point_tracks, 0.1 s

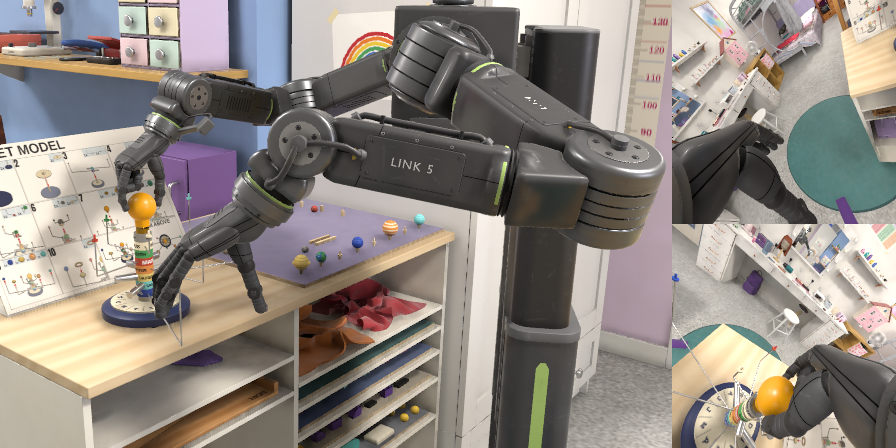R -326 -35 1312, -2 96 27, -76 16 -63, 31, tips 12 8 104, 12 66 105, 5 38 59, -8 35 52, -18 34 48. L -130 84 831, -2 96 27, 100 1 4, 81, tips 13 10 103, 18 -89 104, 3 -90 105, -11 -90 102, -24 -88 86. Base. Camera 525, 2 -96 -27
0: (136.4, 130.3, 1.280)
1: (153.4, 199.7, 1.328)
2: (125.4, 204.0, 1.296)
3: (0.012, 0.008, 0.104)
4: (0.012, 0.066, 0.105)
5: (0.005, 0.038, 0.059)
6: (-0.008, 0.035, 0.052)
7: (-0.018, 0.034, 0.048)
10: (209.7, 192.2, 0.798)
11: (259.8, 303.3, 0.833)
12: (163.9, 302.5, 0.829)
13: (0.013, 0.010, 0.103)
14: (0.018, -0.089, 0.104)
15: (0.003, -0.090, 0.105)
16: (-0.011, -0.090, 0.102)
17: (-0.024, -0.088, 0.086)
base: (0.000, 0.000, 0.000)

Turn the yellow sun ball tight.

0: (136.3, 130.3, 1.280)
1: (154.7, 199.5, 1.330)
2: (124.0, 204.3, 1.295)
3: (0.006, 0.006, 0.104)
4: (0.018, 0.068, 0.105)
6: (-0.008, 0.035, 0.051)
7: (-0.018, 0.034, 0.047)
10: (209.6, 192.3, 0.798)
11: (259.5, 303.4, 0.833)
12: (163.7, 302.5, 0.829)
